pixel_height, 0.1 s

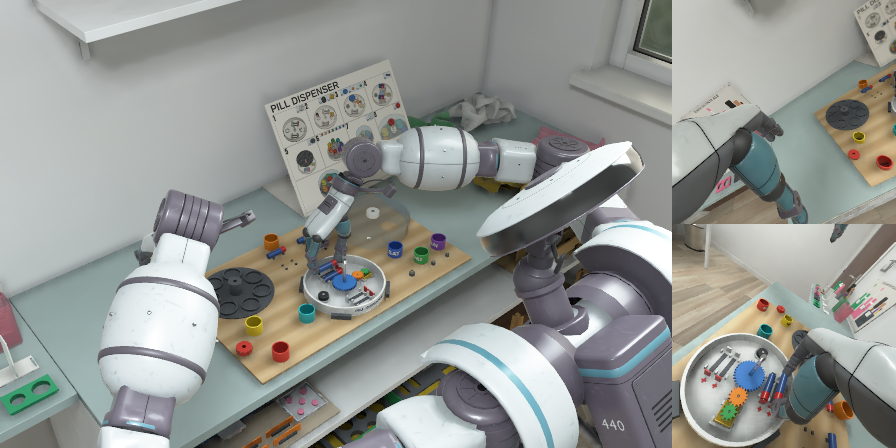R -22 1094 1341, 0 100 0, -78 0 -62, 27, tips 21 26 153, 22 91 155, 9 56 79. L -268 860 968, 0 100 0, 65 0 -76, 119, tips 22 14 152, 30 -130 154, 6 -130 154. Base. Camera 1147, 0 59 80, 100 0 0

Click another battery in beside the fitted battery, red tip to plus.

R326261052500500500485t501512498i502488498m500499501 B500500500
